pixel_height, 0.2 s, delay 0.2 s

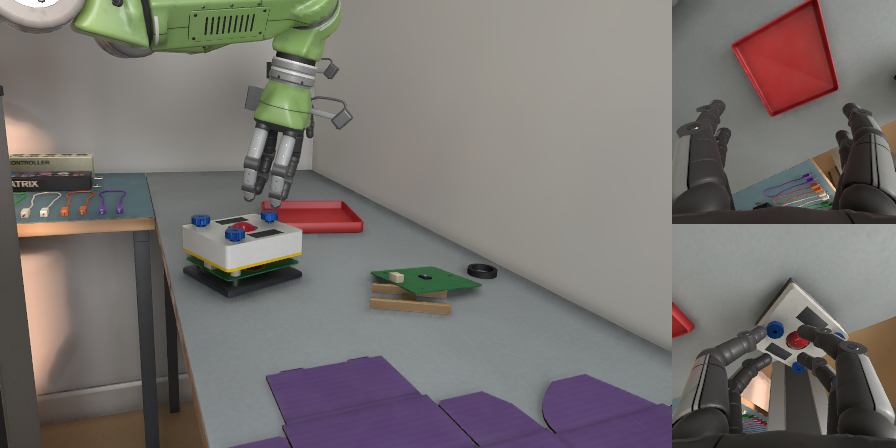R -89 149 718, -20 98 1, -9 -1 -100, 33, tips 18 -26 147, 18 23 147, -18 23 146, -18 -23 146. L -86 100 1041, 0 100 0, -24 0 -97, 126, tips 18 74 147, 18 -74 147, -18 -74 147, -18 74 147. Base. Camera 270, 1 26 97, 100 -4 0

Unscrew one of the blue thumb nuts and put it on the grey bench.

R263187121501589501497t500503499i500500500m500500500r500500500 L289133170500500500500 B500500500
